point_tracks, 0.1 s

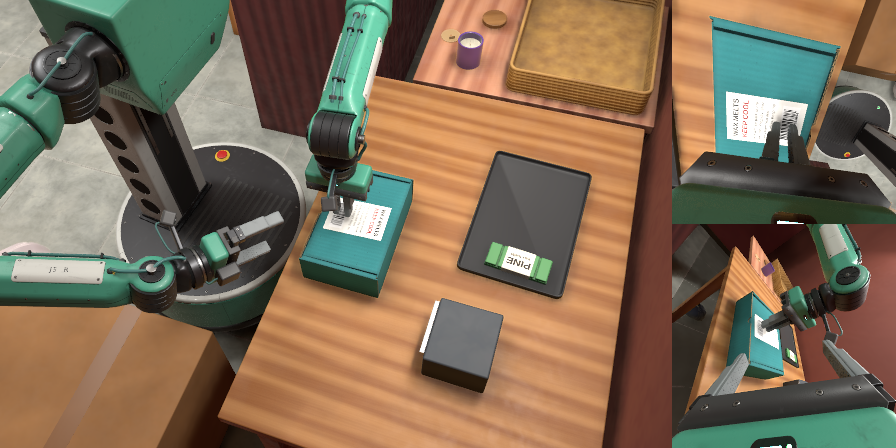R -116 18 1116, 82 -37 43, 27 -42 -87, 110. L 12 -30 1231, 7 55 84, -94 -23 23, 12. Base. Camera 1103, -7 -55 -83
0: (203.3, 261.5, 1.064)
1: (260.7, 248.5, 1.173)
2: (274.2, 217.3, 1.060)
10: (337.1, 167.9, 1.131)
11: (333.6, 205.2, 1.235)
12: (349.7, 209.0, 1.228)
base: (0.000, 0.000, 0.000)

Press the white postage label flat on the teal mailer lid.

0: (203.3, 261.9, 1.064)
1: (260.7, 248.8, 1.172)
2: (274.2, 217.7, 1.060)
10: (334.7, 171.4, 1.141)
11: (331.2, 208.0, 1.245)
12: (347.1, 211.8, 1.238)
